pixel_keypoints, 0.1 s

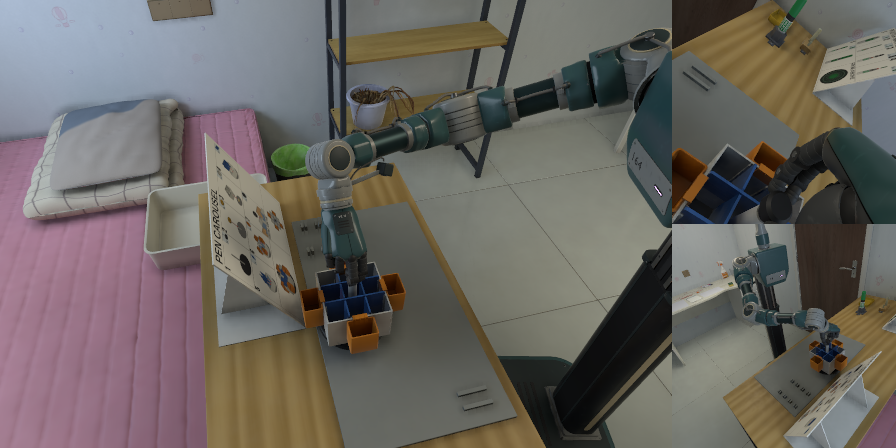R 32 92 900, 2 72 69, 23 67 -71, 20, tips 15 27 124, 24 62 126, 6 61 125, -10 43 56, -22 42 51. Base. Camera 884, -2 -71 -71

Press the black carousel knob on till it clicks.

R515509509515567503518581515t502522494i498488496m500490496r500499500l501499500 B500500500
